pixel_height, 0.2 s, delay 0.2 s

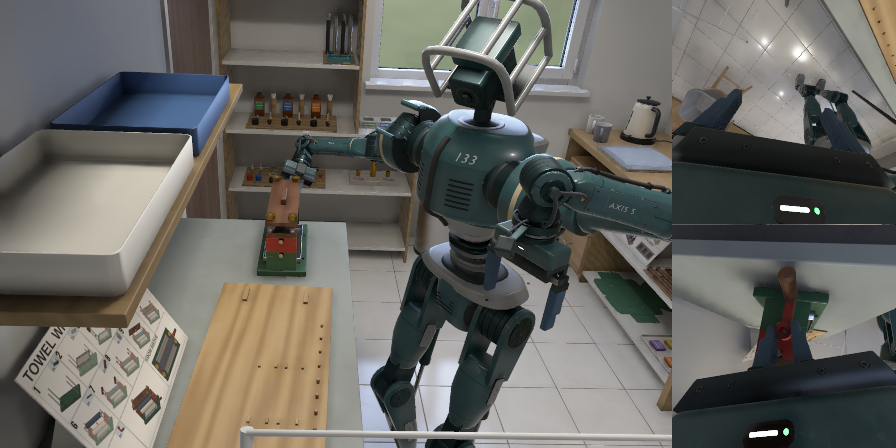R -114 797 1685, -20 60 -77, 94 34 3, 20. L 314 517 740, 0 100 0, -52 0 85, 110. Base. Camera 887, 2 47 88, 100 -4 0

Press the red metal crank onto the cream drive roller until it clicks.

R286201079501500501480 L517300370 B500500500
